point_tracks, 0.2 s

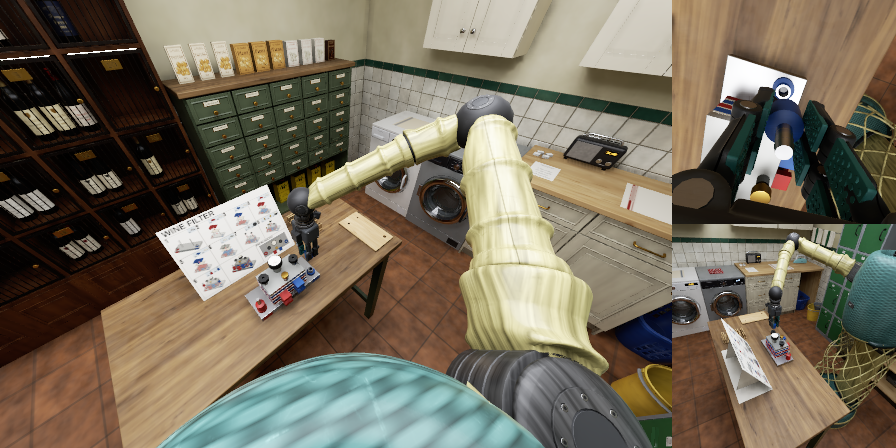R -102 100 824, 0 72 70, 69 50 -51, 28. Base. Camera 812, 0 -71 -70
0: (304.4, 227.2, 0.740)
1: (303.3, 246.5, 0.837)
2: (311.6, 253.9, 0.812)
base: (0.000, 0.000, 0.000)

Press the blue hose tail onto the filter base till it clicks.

0: (304.8, 234.5, 0.763)
1: (304.5, 253.1, 0.857)
2: (310.9, 259.1, 0.837)
